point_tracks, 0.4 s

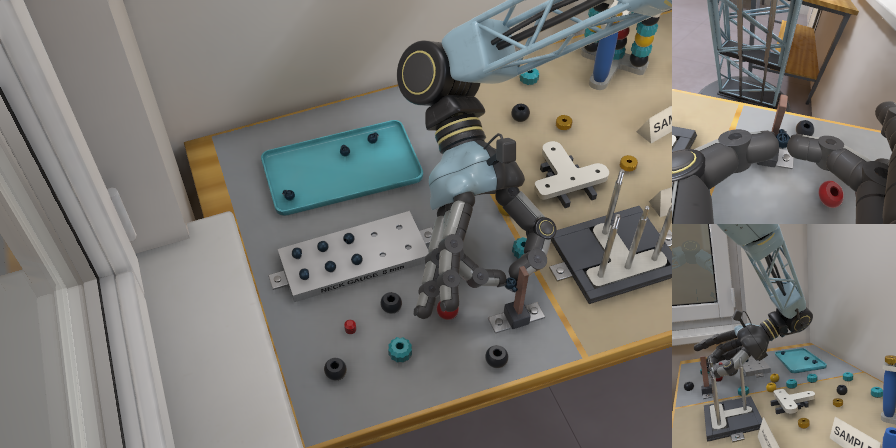R 210 69 1033, 28 94 -20, -93 22 -28, 7, tips 0 -17 159, 30 94 177, 0 13 160, -30 105 172. Base. Camera 1715, -8 -62 -78
0: (476.8, 187.6, 1.058)
1: (517.5, 276.9, 1.037)
2: (498.0, 282.2, 1.030)
3: (0.000, -0.017, 0.159)
4: (0.030, 0.094, 0.177)
5: (0.000, 0.013, 0.160)
6: (-0.030, 0.105, 0.172)
base: (0.000, 0.000, 0.000)

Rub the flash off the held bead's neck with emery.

0: (474.3, 194.3, 1.071)
1: (512.0, 283.4, 1.049)
2: (497.8, 287.3, 1.044)
3: (0.000, -0.006, 0.151)
4: (0.030, 0.095, 0.176)
5: (0.000, -0.003, 0.152)
6: (-0.030, 0.109, 0.169)
